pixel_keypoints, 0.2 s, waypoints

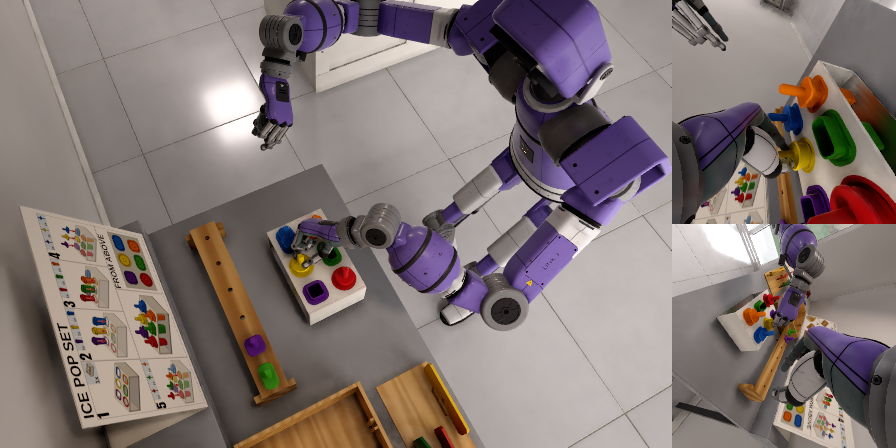R -162 -186 1192, -57 60 56, 46 80 -38, 15, tips 15 26 124, 15 68 126, 6 44 74, -10 40 66. L -75 75 1200, -49 73 47, 71 65 -27, 3, tips 15 -33 124, 16 -57 126, 7 -45 63, -10 -43 56. Base. Camera 1234, 3 -44 -90

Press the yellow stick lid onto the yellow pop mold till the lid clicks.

R453310500420360501428381499t501500500i500500500m500500500r500500500 L491492507468556507462548506t503488496i502513495m500499499r500499499 B500500500
